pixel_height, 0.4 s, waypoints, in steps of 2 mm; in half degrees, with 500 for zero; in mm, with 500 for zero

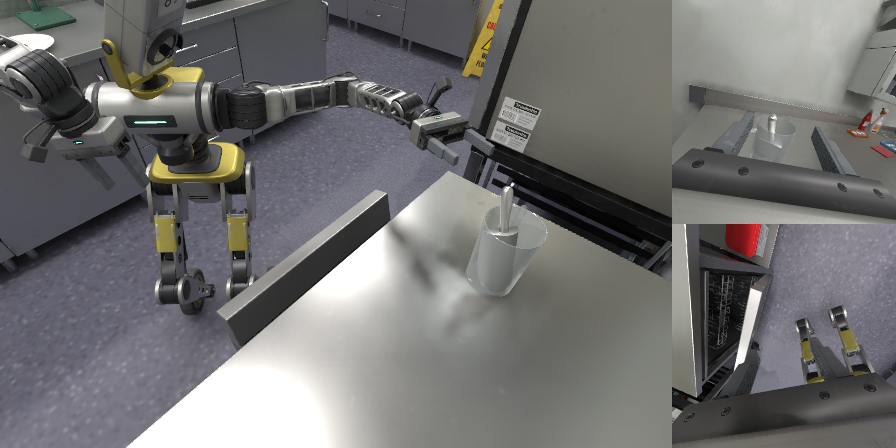R -390 469 554, 22 98 1, -97 21 14, 70. L 265 436 609, 46 -5 -88, -89 -7 -46, 80. Camera 1558, 1 72 69, 100 -1 0

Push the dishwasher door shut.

R148223493503523473430 L469152561500500500500
